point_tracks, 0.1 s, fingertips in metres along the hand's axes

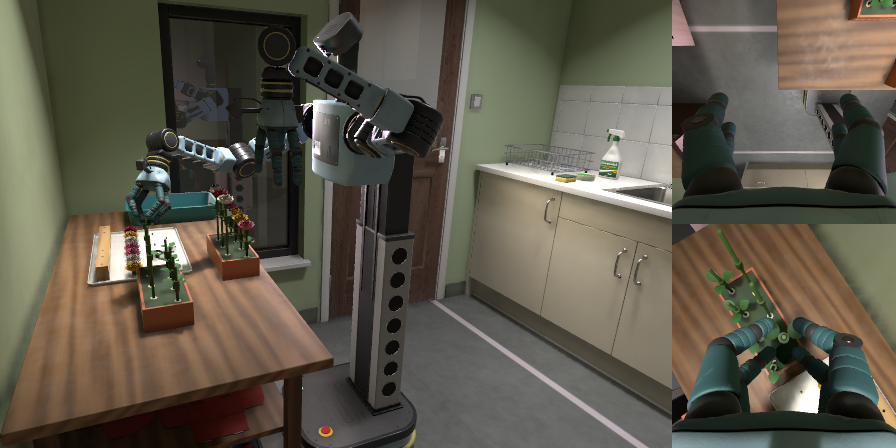R -505 -21 1218, -9 95 -31, -99 -6 10, 18, tips 19 -17 131, 19 17 131, -19 17 131, -19 -17 131. L -111 -99 869, -3 96 29, -41 -28 87, 112, tips 19 66 131, 19 -66 131, -19 -66 131, -19 66 131. Base. Camera 578, 3 -96 -29
0: (154.2, 173.6, 1.255)
1: (151.6, 215.4, 1.216)
2: (138.1, 214.6, 1.220)
3 thumb: (0.019, -0.017, 0.131)
4 index: (0.019, 0.017, 0.131)
5 middle: (-0.019, 0.017, 0.131)
6 ring: (-0.019, -0.017, 0.131)
10: (275.9, 105.5, 0.834)
11: (266.4, 165.0, 0.926)
12: (287.3, 177.5, 0.811)
13 thumb: (0.019, 0.066, 0.131)
14 index: (0.019, -0.066, 0.131)
15 middle: (-0.019, -0.066, 0.131)
16 ring: (-0.019, 0.066, 0.131)
base: (0.000, 0.000, 0.000)

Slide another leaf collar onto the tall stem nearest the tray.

0: (154.6, 181.0, 1.261)
1: (152.1, 222.8, 1.223)
2: (138.6, 222.0, 1.226)
5 middle: (-0.019, 0.010, 0.129)
6 ring: (-0.019, -0.011, 0.129)
10: (275.8, 105.5, 0.834)
11: (266.4, 165.0, 0.926)
12: (287.2, 177.4, 0.812)
